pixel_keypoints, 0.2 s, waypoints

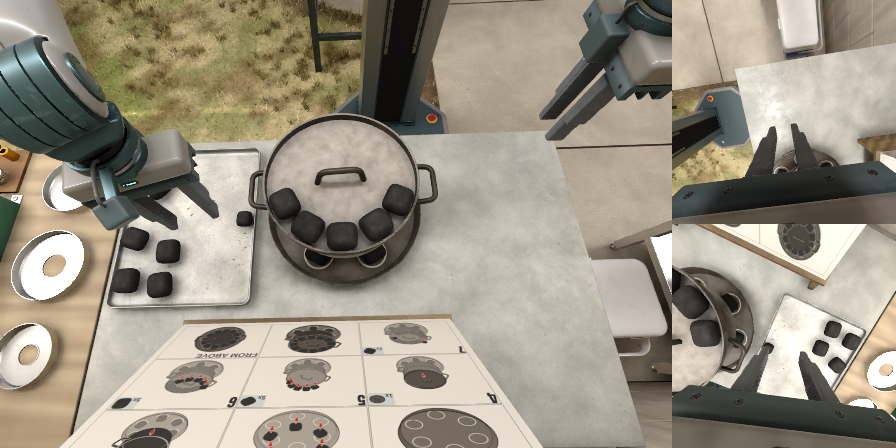R -228 -14 499, 4 34 94, -96 28 -6, 55. L 325 -151 470, 3 35 94, 2 94 -35, 27. Camera 1426, -3 -34 -94

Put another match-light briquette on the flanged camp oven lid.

R281466603349502579308516581 L782246501
